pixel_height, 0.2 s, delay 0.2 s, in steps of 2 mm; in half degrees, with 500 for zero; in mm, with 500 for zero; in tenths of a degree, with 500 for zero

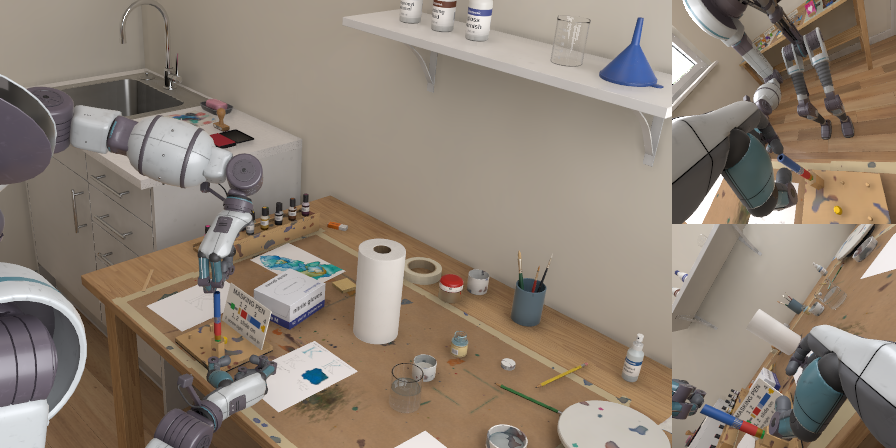R -155 996 1357, -17 4 98, 98 5 17, 21, tips 24 29 133, 25 87 135, 8 55 93. L -213 898 1481, 4 100 -3, 29 2 96, 13, tips 24 -35 133, 26 -82 135, 9 -54 93. Base. Camera 1854, 2 44 90, 100 -5 0

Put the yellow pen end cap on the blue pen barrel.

R239357429500500500501t500500500i500500500m500500500 L219284477501466494500t500500500i500500499m500500500 B500500500
